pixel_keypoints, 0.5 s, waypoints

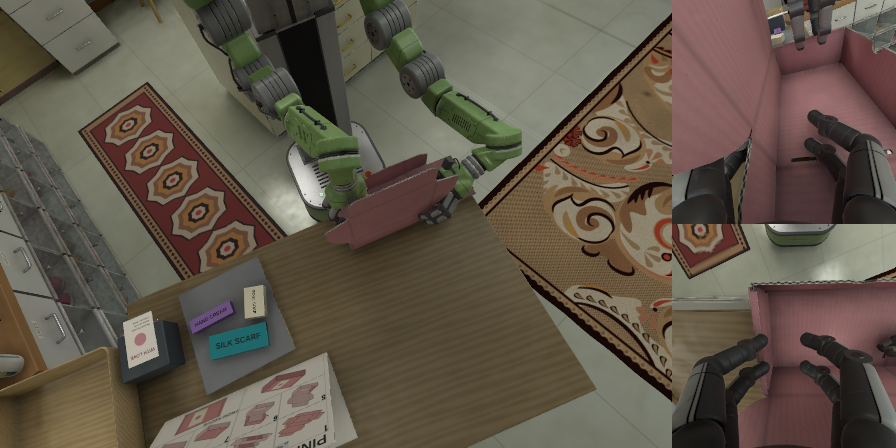R 35 -36 887, 12 38 92, 92 -40 4, 35, tips 18 -25 146, 18 26 146, -18 26 146, -18 -26 146. L 221 -42 912, -73 61 30, -33 -71 63, 52, tips 18 34 147, 18 -34 147, -18 -34 147, -18 33 146. Base. Camera 1771, -13 -37 -92

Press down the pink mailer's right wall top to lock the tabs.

R507443487501485488523468489t500492502i500503500m500503500r500495500 L618437523576468521587492528t500499500i500502499m500500500r500530501 B500500500
